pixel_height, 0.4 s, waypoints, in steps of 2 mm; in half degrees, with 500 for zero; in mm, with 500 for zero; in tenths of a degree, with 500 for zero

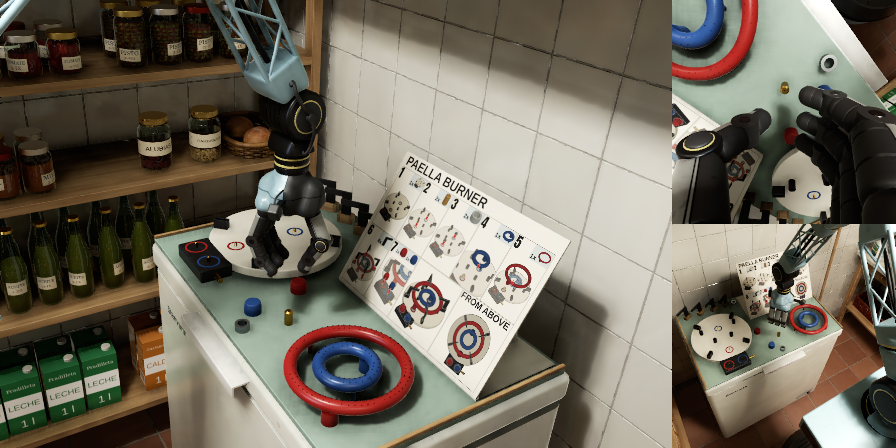R -49 621 1047, 1 100 0, -96 1 29, 27, tips 0 -27 176, 30 24 178, 0 24 178, -30 25 178. Base. Camera 1623, 2 46 89, 100 -5 0

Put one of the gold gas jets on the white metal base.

R288308448500500500501t500500501i500500500m500500500r500501500
